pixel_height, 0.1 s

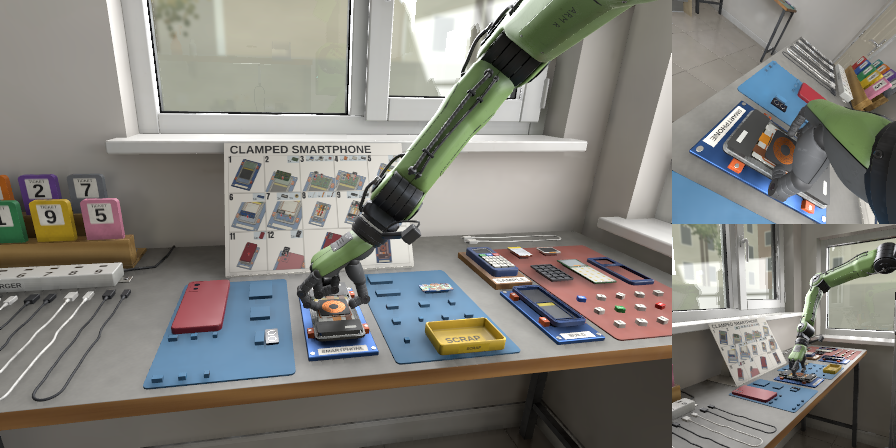R 3 355 587, 0 100 0, -98 0 -18, 32, tips 17 14 108, 16 79 109, 7 44 65, -10 41 58. Base. Camera 375, 1 32 95, 100 -2 0

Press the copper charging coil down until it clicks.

R333309020500500500501t499499501i500502500m500500501r500500501 B500500500
